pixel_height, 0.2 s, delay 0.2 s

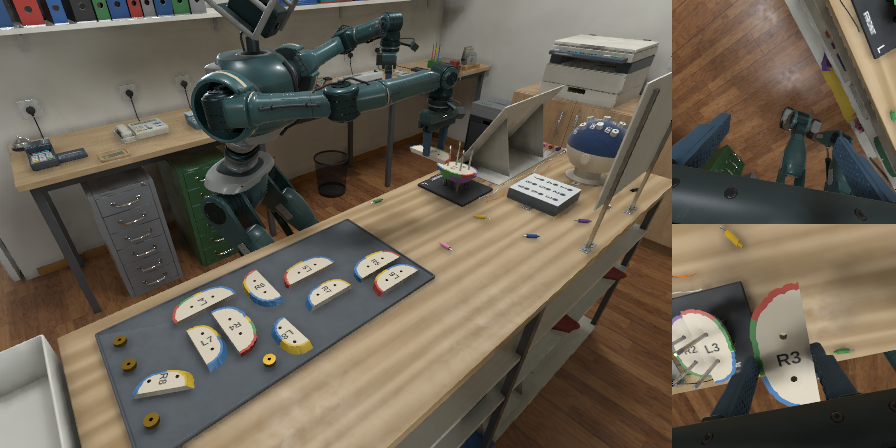R 284 453 1071, 0 100 0, -78 0 -62, 56. L 181 358 1413, 0 100 0, -13 0 -99, 110. Base. Camera 642, -1 56 83, 100 2 0

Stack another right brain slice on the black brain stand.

R433148189500500500491 L387086284 B506510500
